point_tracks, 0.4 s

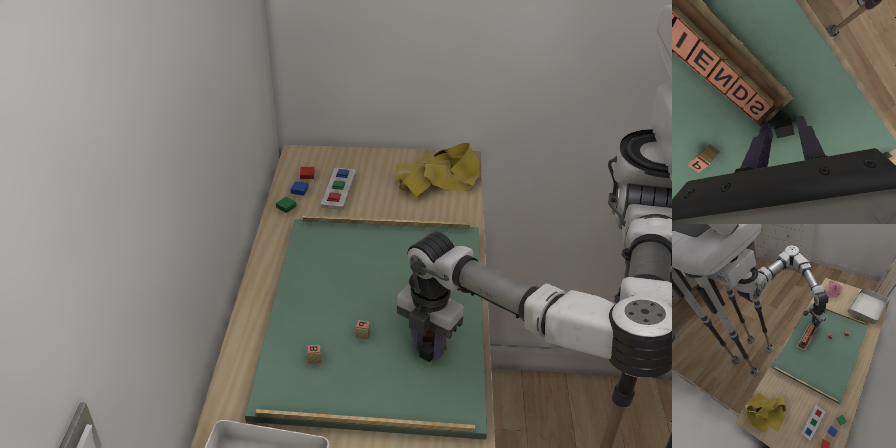R 171 227 1448, 4 78 62, 79 35 -50, 35. Base. Camera 1980, -4 -78 -62
0: (429.2, 299.0, 1.373)
1: (414.6, 339.3, 1.462)
2: (439.8, 352.0, 1.435)
base: (0.000, 0.000, 0.000)

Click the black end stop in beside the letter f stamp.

0: (429.2, 299.0, 1.373)
1: (422.5, 343.3, 1.453)
2: (431.7, 348.0, 1.443)
